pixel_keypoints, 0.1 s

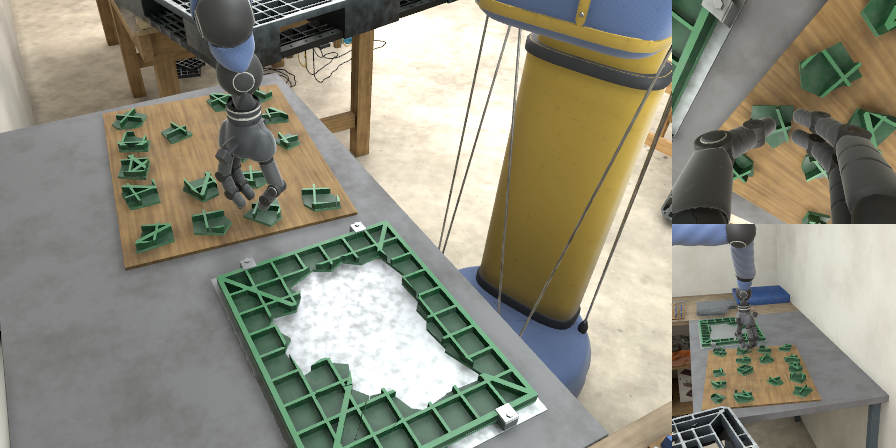R -159 -51 1141, 0 76 66, -87 -32 37, 21, tips 0 -22 177, 15 21 178, -15 21 178. Base. Camera 754, 0 -76 -65

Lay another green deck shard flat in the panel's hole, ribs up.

R412388506425469506410461504t500500500i500500500m500499500 B500500500
